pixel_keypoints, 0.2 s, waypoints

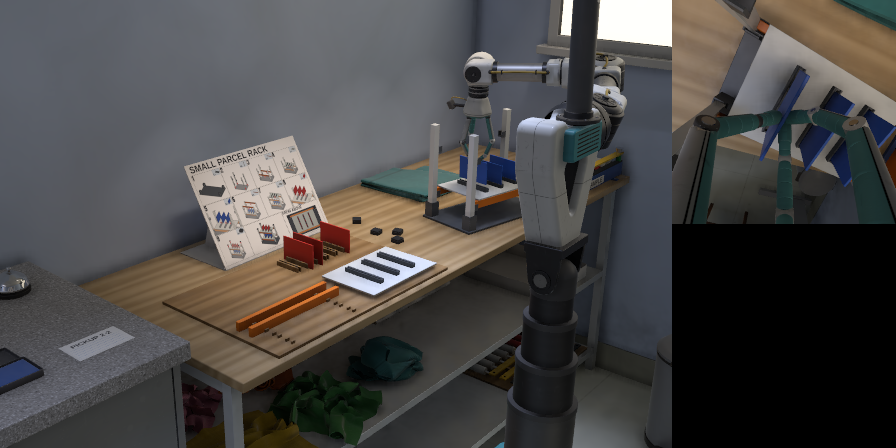R 422 -191 2632, 1 92 39, 80 -24 55, 0, tips 0 -9 199, 6 3 198, -3 3 199. Base. Camera 945, 0 -93 -36

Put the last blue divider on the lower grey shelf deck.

R640351501633408500640406502t499515494i494490496m507487495 B500501500
